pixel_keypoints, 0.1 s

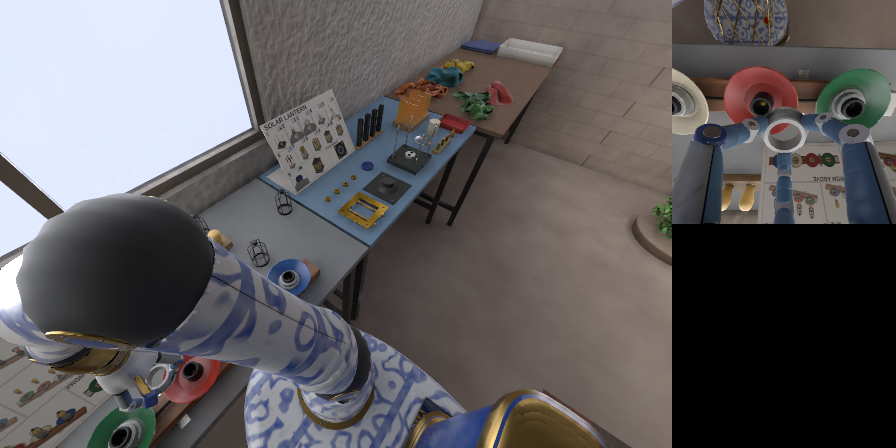R -370 315 553, -1 65 76, -93 28 -26, 44, tips 0 -28 146, 27 16 147, -26 16 146. Base. Camera 1601, 0 -65 -76

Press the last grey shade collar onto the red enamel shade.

R288703500334717496309733503t500519492i471484484m527487487 B496478501
